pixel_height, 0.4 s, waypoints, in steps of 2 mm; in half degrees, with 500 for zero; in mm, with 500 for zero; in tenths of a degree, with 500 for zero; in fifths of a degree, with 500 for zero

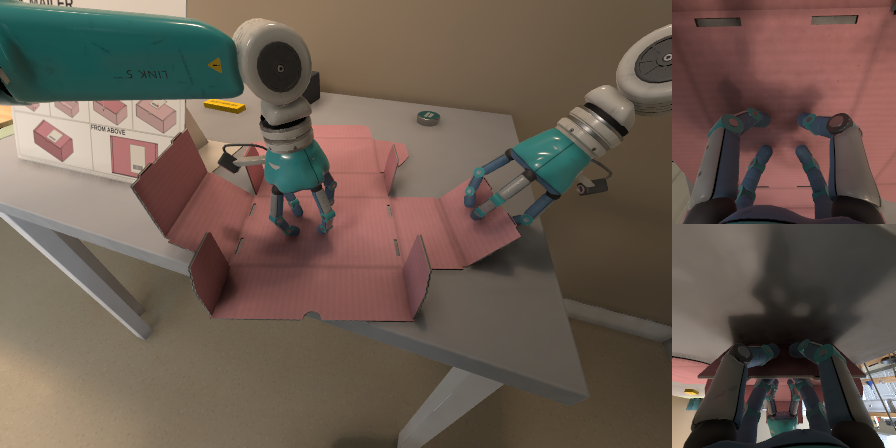R 212 258 300, -53 85 1, -61 -38 -69, 19, tips 0 -16 123, 17 0 123, 0 16 124, -18 0 123. L -41 282 310, 12 99 0, -68 8 73, 43, tips 0 28 123, 28 0 123, 0 -28 123, -28 0 123. Base. Head 2 44. Camera 1100, 0 69 72, 100 0 0

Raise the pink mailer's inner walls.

R481209421500500500481t500508500i492500500m500491499r508500500 L309220407499500499501t500501500i501500500m500500500r499500500 B500500500
